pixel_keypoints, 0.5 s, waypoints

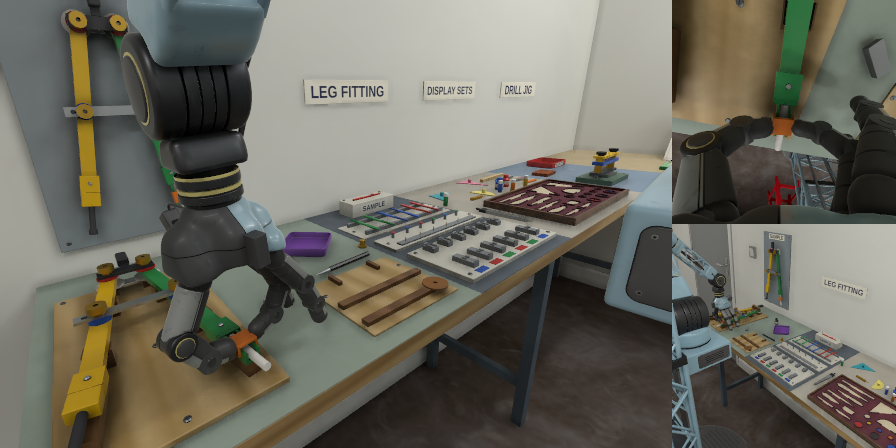R -106 138 402, 7 92 38, 62 -34 71, 21, tips 0 -25 158, 30 95 176, 0 19 160, -30 95 176. Camera 297, -4 -95 -33

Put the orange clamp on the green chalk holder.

R389541504400687516418667490t500506498i500500500m500493497r500500500
